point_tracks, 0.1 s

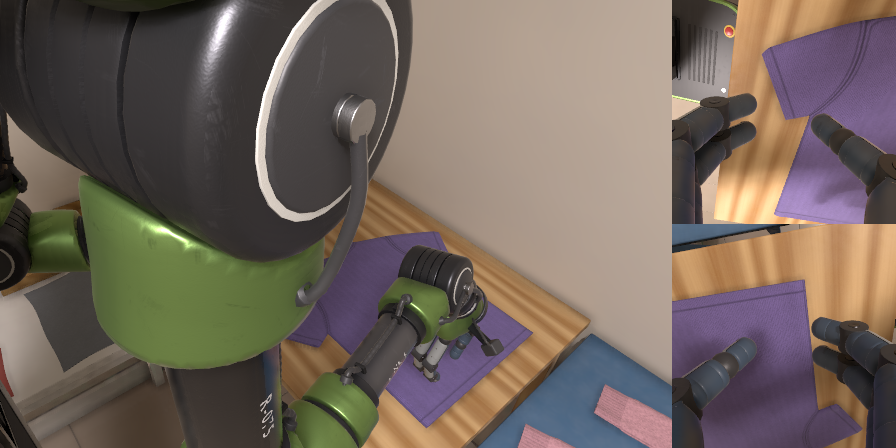R 172 218 819, -5 78 63, -80 35 -49, 40, tips 0 -29 146, 12 28 147, -12 28 147. L -87 106 942, -5 78 63, 65 -45 61, 40, tips 0 29 145, 12 -28 147, -12 -28 147. Base. Camera 819, 5 -78 -63
0: (457.0, 308.6, 0.744)
1: (455.2, 350.2, 0.834)
2: (429.0, 368.1, 0.805)
3: (0.000, -0.029, 0.146)
4: (0.012, 0.028, 0.147)
5: (-0.012, 0.028, 0.147)
10: (287.1, 230.7, 0.866)
11: (298.9, 272.4, 0.960)
12: (276.2, 289.4, 0.923)
13: (0.000, 0.029, 0.145)
14: (0.012, -0.028, 0.147)
15: (-0.012, -0.028, 0.147)
base: (0.000, 0.000, 0.000)

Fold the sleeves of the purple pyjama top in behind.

0: (453.0, 324.0, 0.765)
1: (451.7, 362.9, 0.855)
2: (426.0, 380.9, 0.826)
4: (0.012, 0.029, 0.146)
5: (-0.012, 0.029, 0.146)
10: (287.6, 245.8, 0.887)
11: (299.1, 285.2, 0.981)
12: (277.0, 302.3, 0.944)
